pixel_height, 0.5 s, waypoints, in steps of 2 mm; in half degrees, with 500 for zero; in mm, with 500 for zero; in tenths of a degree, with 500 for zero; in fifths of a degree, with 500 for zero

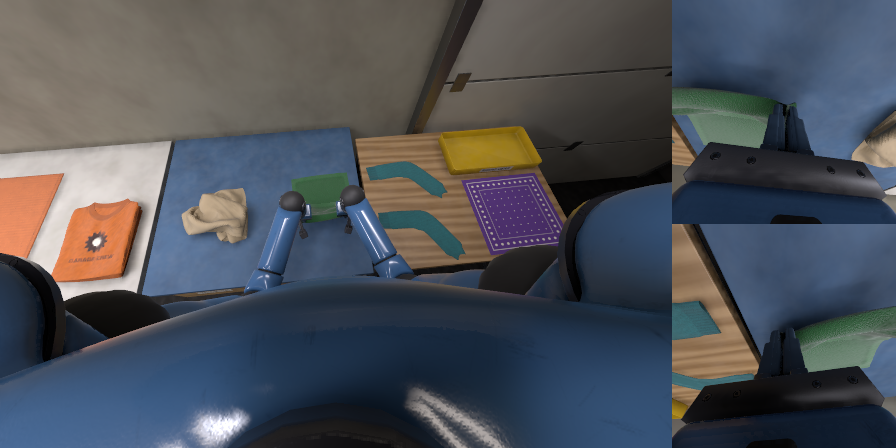R 47 829 391, -2 98 20, -99 1 -11, 7. L -139 829 370, -3 98 20, -99 0 -12, 8. Base. Head -6 67. Camera 1735, 0 92 39, 100 0 0

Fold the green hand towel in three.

R348231427495501500497 L303236426495500499497 B500500500
